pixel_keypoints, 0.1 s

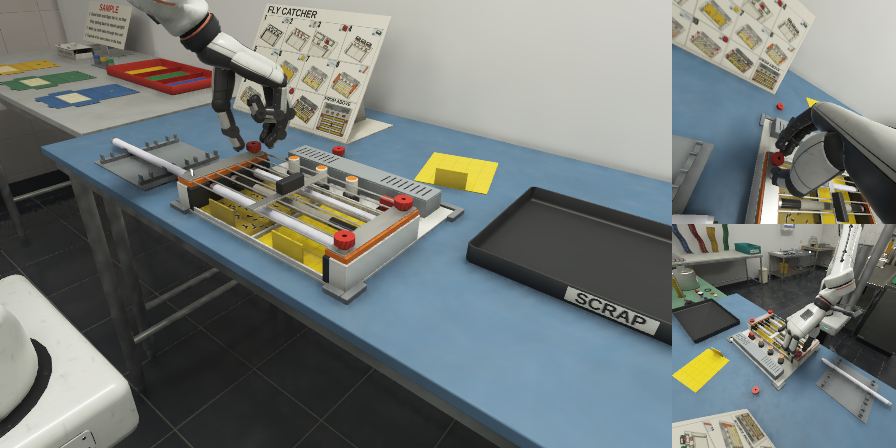R -152 -158 840, -2 87 50, 85 -25 47, 34, tips 21 39 176, 34 95 177, 9 94 178, -14 58 94, -31 55 85. Base. Camera 380, 1 -86 -50

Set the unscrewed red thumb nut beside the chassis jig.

R412270502404371512430369491t500500500i500499500m500500500r500500500l501500500 B500500500
